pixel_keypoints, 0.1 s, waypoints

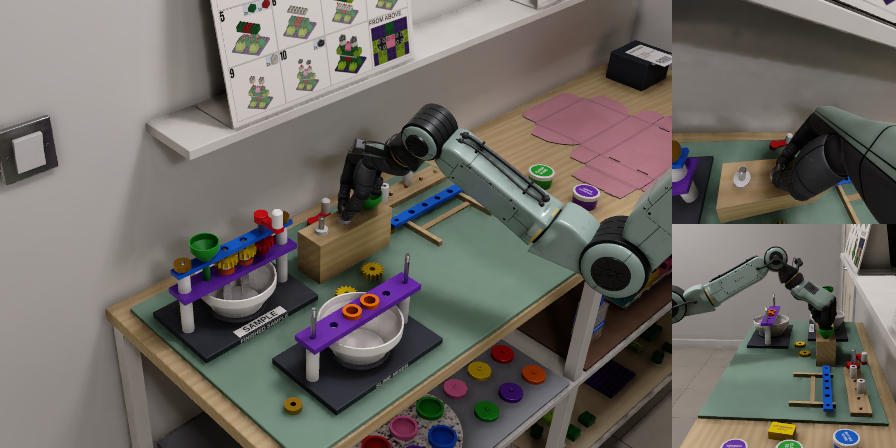R 19 -30 1577, -36 81 47, -22 -56 80, 0, tips 19 44 148, 22 67 150, 8 52 81, -13 49 72. Base. Camera 1000, 3 -82 -57

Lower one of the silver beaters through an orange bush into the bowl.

R535387500512477500508468500t503512497i502488496m500500496r500501497 B500500500
